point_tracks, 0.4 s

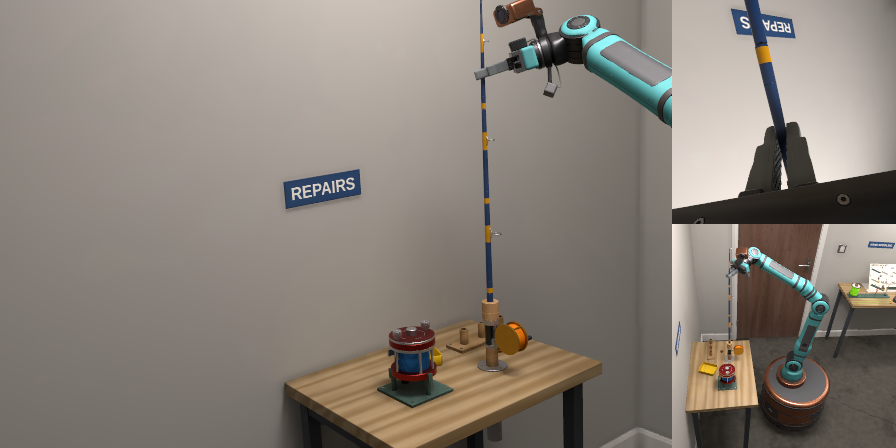R 321 -333 1614, -93 28 23, -18 22 -96, 7. Base. Camera 722, -8 -98 -20
0: (532.8, 55.0, 1.586)
1: (479.2, 73.1, 1.627)
2: (479.3, 73.3, 1.601)
base: (0.000, 0.000, 0.000)

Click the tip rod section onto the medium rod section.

0: (532.9, 59.9, 1.588)
1: (479.5, 78.3, 1.626)
2: (479.6, 78.5, 1.607)
